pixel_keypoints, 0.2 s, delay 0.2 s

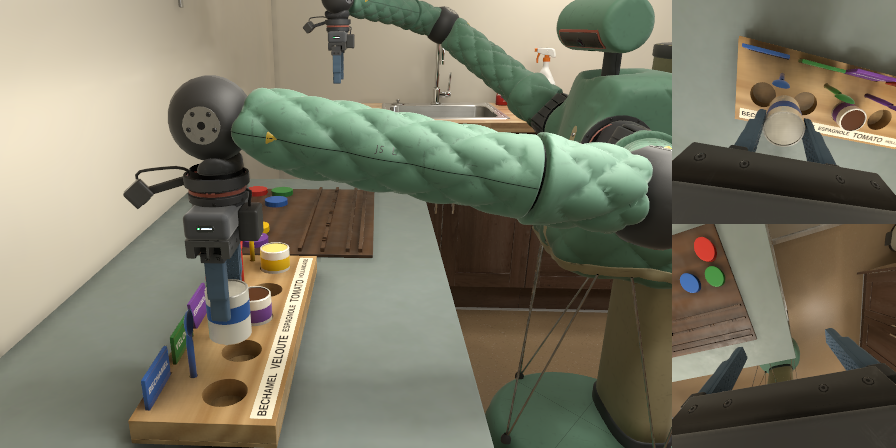R 7 -410 1554, 2 94 34, 7 -34 94, 110. L -127 86 650, 1 94 34, 7 -34 94, 49. Base. Camera 429, -1 -94 -34

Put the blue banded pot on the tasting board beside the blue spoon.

R501212500 L376534454392660455376707457 B500500500
